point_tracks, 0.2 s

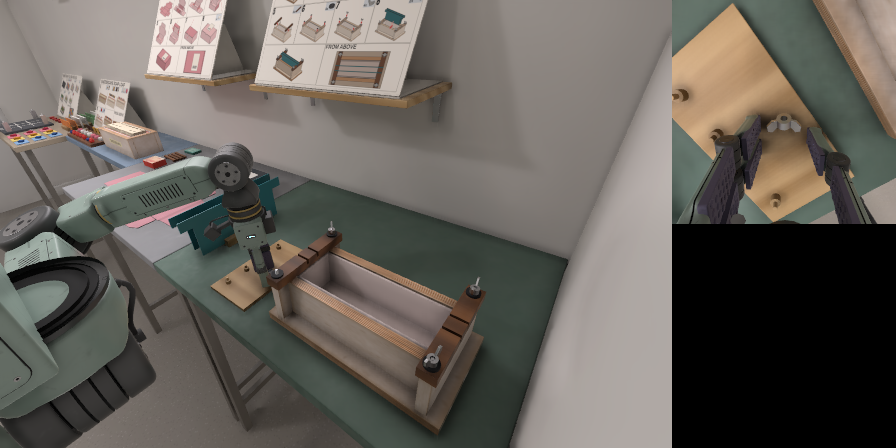R -157 102 691, 11 83 55, 27 51 -82, 46. Base. Camera 478, -5 -84 -54
0: (249.0, 224.4, 0.625)
1: (261.9, 260.6, 0.718)
2: (264.4, 279.6, 0.664)
base: (0.000, 0.000, 0.000)

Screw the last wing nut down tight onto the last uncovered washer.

0: (249.6, 224.6, 0.626)
1: (263.1, 266.3, 0.702)
2: (264.1, 273.8, 0.681)
